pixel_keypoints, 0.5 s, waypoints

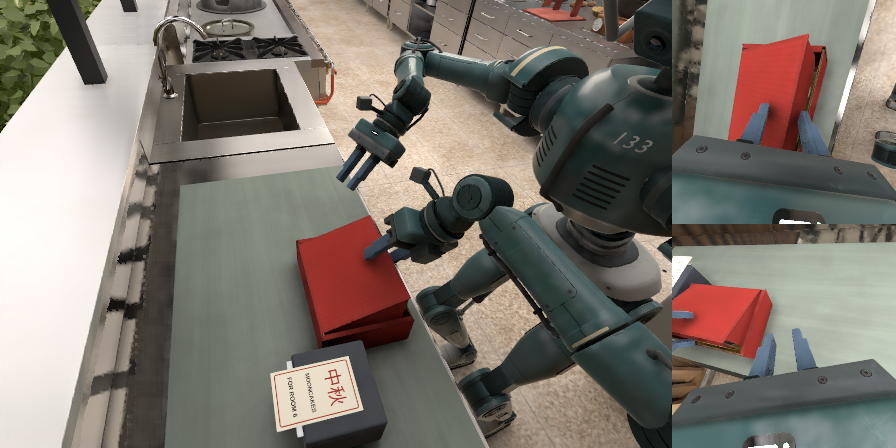R 25 -92 741, -61 78 13, -61 -57 55, 24. L 81 55 626, -56 43 71, 83 21 52, 42. Base. Camera 588, 4 -72 -69

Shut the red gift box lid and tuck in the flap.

R547363500 L599511521572558535530548512 B500500500
